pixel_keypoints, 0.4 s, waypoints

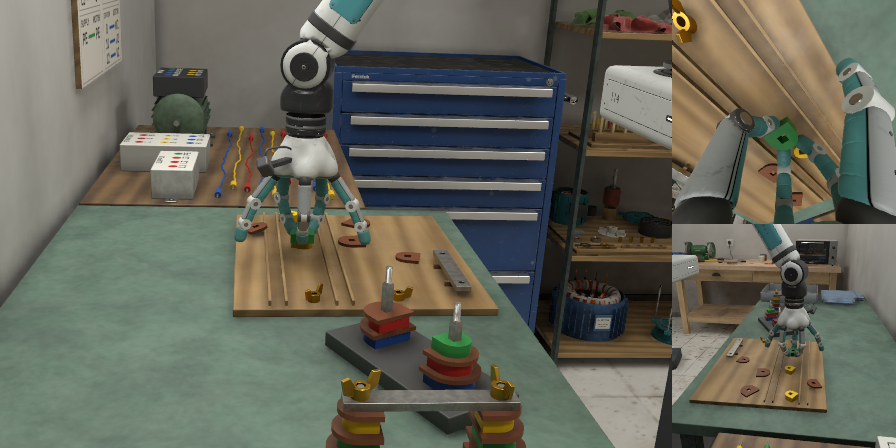R -52 10 1244, -5 95 31, -7 -31 95, 30, tips 0 -22 146, 91 -29 144, 13 18 146, -14 19 146, -93 -30 143. Base. Camera 451, 4 -95 -31

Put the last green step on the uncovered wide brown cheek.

R467384497466504504465492492t500510495i498501502m495493496r506492496l504502502 B500500500
